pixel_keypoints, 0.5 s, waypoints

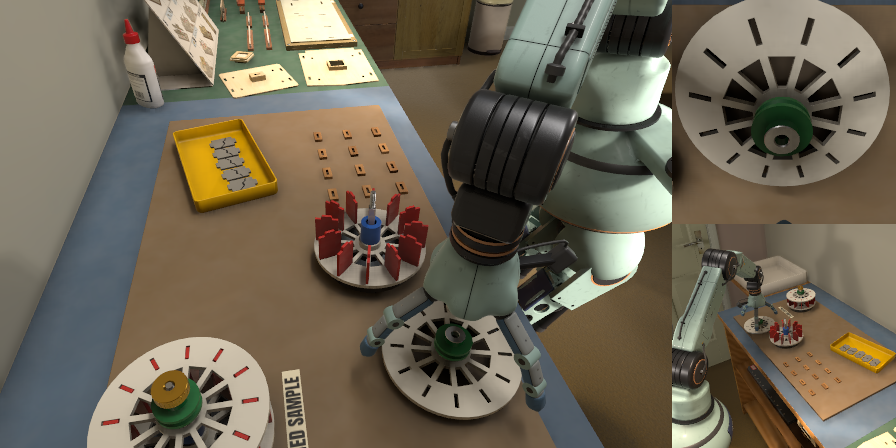R 134 129 504, 1 75 66, -35 62 -70, 142, tips 0 -101 134, 86 50 135, -86 50 135. Base. Camera 487, 0 -75 -66

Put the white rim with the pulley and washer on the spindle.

R632590543623613533599786540t500502502i499500500m501500500 B500500500
